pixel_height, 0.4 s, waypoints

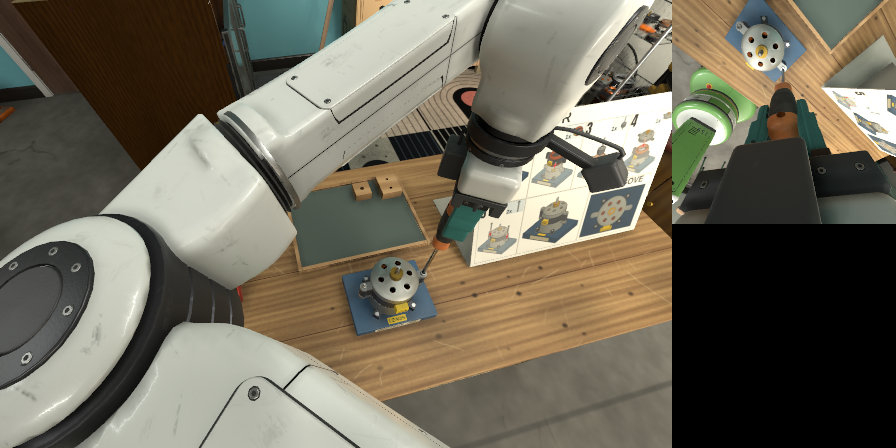R 161 315 223, 2 100 -1, 37 0 93, 31. Base. Head -12 56. Camera 578, 0 83 56, 100 0 0

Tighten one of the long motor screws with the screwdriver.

R454221258500606500469 B500500500 E500500
